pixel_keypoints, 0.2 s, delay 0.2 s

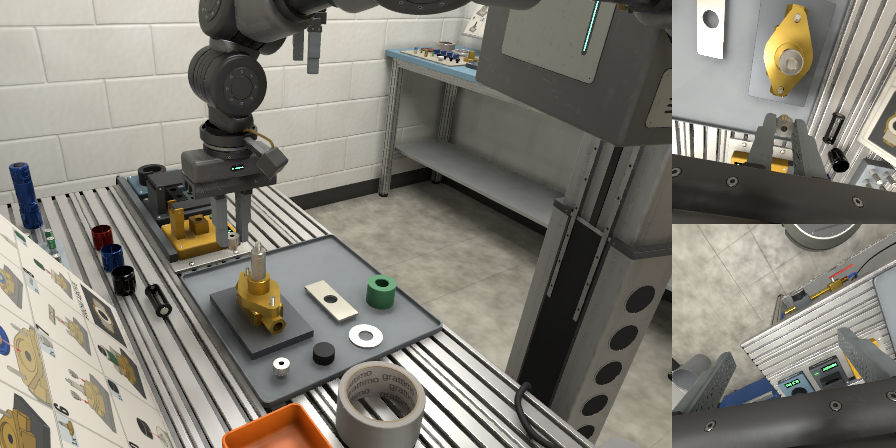R -59 -315 980, -6 88 48, 29 47 -83, 110. L -142 14 697, -7 88 48, -83 21 -51, 18. Base. Camera 1325, 6 -88 -48

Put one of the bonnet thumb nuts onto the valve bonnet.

R470154500 L407417491404541499417536486 B500500500
